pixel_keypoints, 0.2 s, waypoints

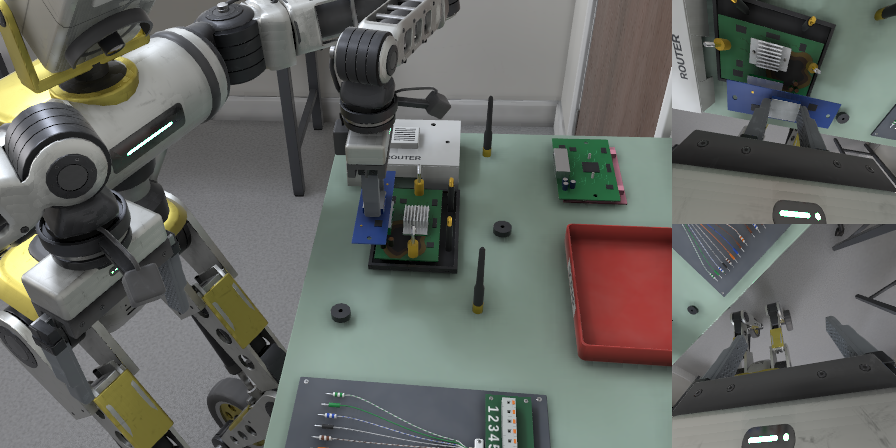R -186 106 678, 7 75 66, -56 57 -59, 110. L 51 -37 1001, 8 75 65, -15 66 -74, 37. Base. Camera 725, -7 -75 -66

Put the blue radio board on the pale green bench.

L505390510509516513513480507 B500500500
